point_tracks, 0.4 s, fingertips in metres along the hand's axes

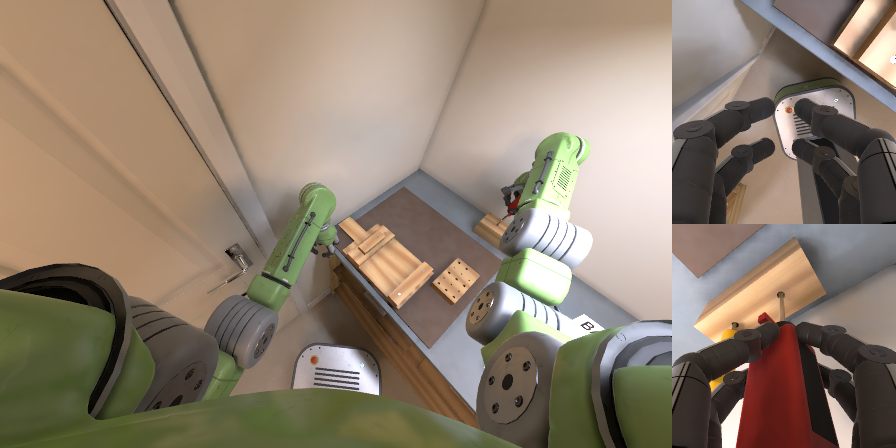R 613 -61 759, 26 46 85, -14 -85 50, 10, tips 20 -10 143, 18 16 145, -18 25 146, -18 -21 145. L -47 82 753, 0 55 84, 94 28 -18, 14, tips 18 15 147, 18 -15 147, -18 -15 147, -18 15 147. Base. Camera 793, 0 -55 -84
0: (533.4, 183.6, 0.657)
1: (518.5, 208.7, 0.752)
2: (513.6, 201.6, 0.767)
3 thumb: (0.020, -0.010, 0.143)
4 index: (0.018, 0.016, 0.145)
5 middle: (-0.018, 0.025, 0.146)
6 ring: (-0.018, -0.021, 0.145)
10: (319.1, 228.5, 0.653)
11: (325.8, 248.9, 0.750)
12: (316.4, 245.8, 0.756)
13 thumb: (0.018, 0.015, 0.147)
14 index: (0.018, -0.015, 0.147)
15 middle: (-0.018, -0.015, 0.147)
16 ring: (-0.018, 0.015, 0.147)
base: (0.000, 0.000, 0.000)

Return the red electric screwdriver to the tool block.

0: (524.7, 191.9, 0.688)
1: (510.7, 213.8, 0.785)
2: (507.6, 209.1, 0.795)
3 thumb: (0.018, 0.013, 0.129)
4 index: (0.019, -0.024, 0.118)
5 middle: (-0.017, -0.019, 0.122)
6 ring: (-0.017, 0.022, 0.119)
10: (319.1, 228.5, 0.653)
11: (325.9, 248.9, 0.750)
12: (316.4, 245.8, 0.756)
